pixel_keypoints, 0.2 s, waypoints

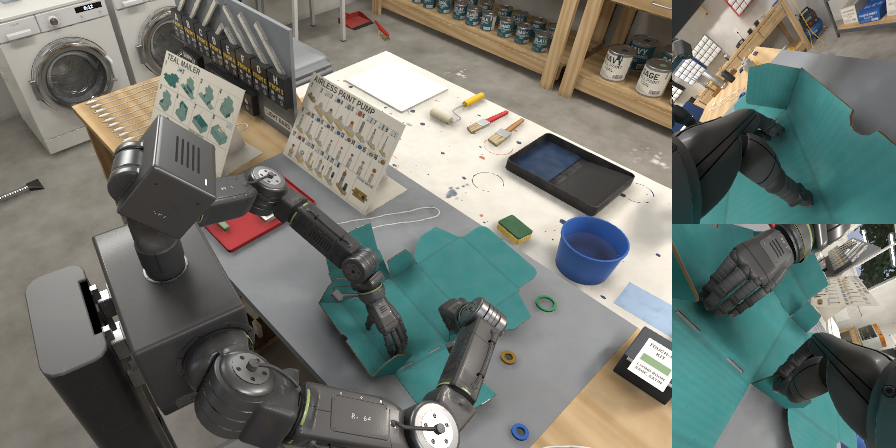R 273 244 1220, 22 61 76, -49 -60 63, 0, tips 11 31 104, 17 41 105, 4 42 103, -11 42 102, -23 41 92. L 109 282 1261, 3 73 68, -59 -53 61, 81, tips 13 9 103, 17 -86 105, 4 -89 106, -10 -90 102, -24 -88 86. Base. Camera 1089, 0 -72 -69

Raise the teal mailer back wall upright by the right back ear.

R595629502601671501596661501t508534481i499481490m501494497r501495498l500498499 L547633506531654506556698509t500497501i500495498m496496500r500500500l500501500 B500500500
